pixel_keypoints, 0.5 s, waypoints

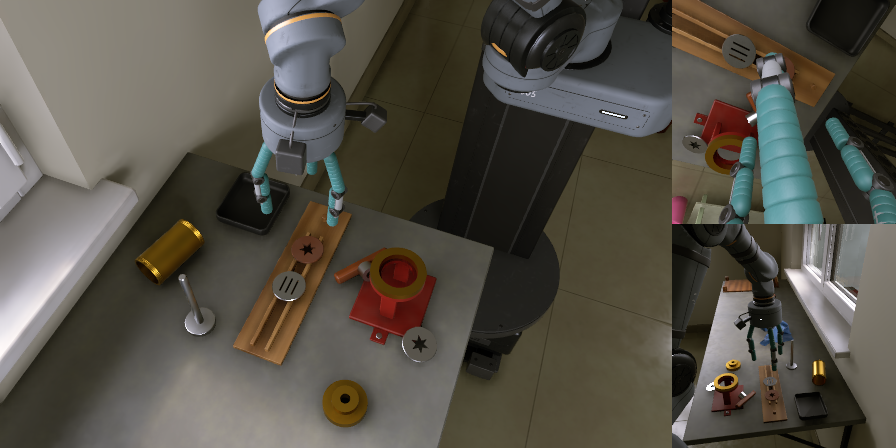R -46 -39 831, -4 54 84, -75 -57 33, 93. Base. Camera 826, 1 -59 -81

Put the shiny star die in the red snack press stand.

R586532435583630450553548449 B500500500
